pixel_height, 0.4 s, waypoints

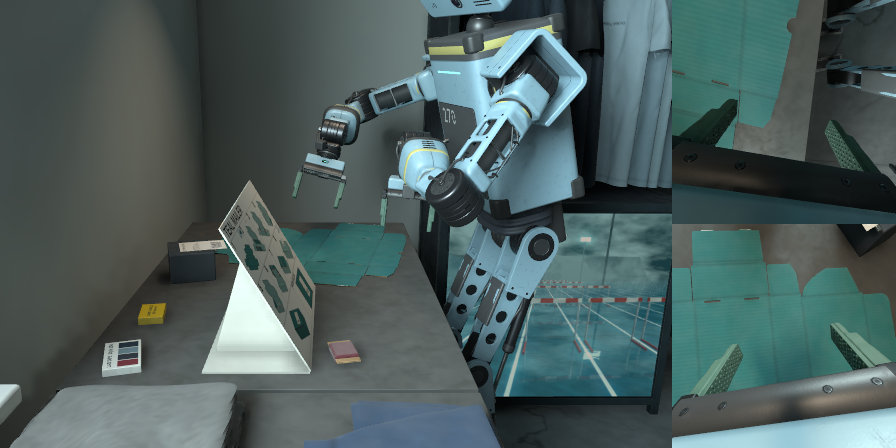R -55 390 1737, -24 85 -47, -97 -22 11, 110. L 187 422 1586, -7 100 2, 98 7 -20, 110. Base. Camera 540, 0 26 97, 100 -1 0

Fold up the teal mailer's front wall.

R332204123513512472500 L405223118 B500500500
